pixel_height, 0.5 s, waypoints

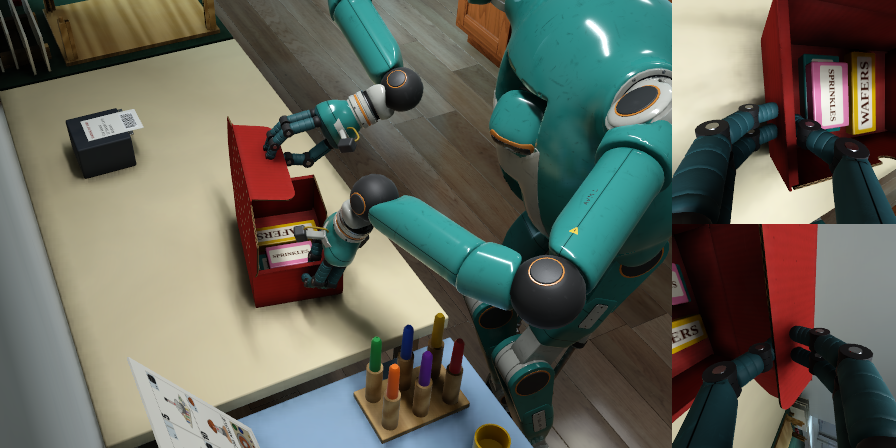R -94 819 1077, -88 42 -21, -41 -91 -8, 5, tips 0 -9 147, 12 13 147, -12 14 147. L -34 971 953, -40 88 23, -11 -30 95, 5, tips 0 10 145, 12 -12 146, -12 -12 146. Base. Camera 1039, 0 67 74, 100 -1 0

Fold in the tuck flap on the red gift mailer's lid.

R280160204506500475520t500489498i500507498m500507498 L312270068500500499505t500504500i500497500m500497500 B500500500
